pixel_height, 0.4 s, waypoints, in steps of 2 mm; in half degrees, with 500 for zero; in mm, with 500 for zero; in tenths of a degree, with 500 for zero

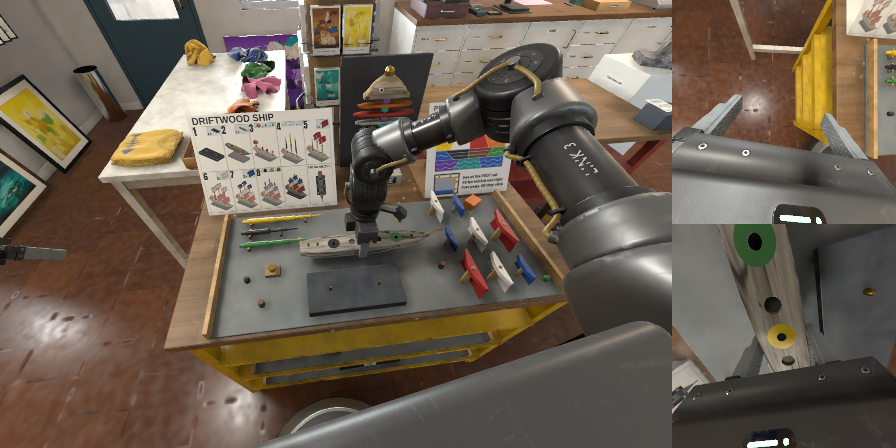R 67 586 424, 0 100 0, 13 0 -99, 56. L -613 442 297, 5 87 50, 100 0 -8, 110. Base. Camera 1446, 0 76 64, 100 0 0

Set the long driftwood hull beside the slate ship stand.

R354260448500500500490 L028252502500500500500 B500500500
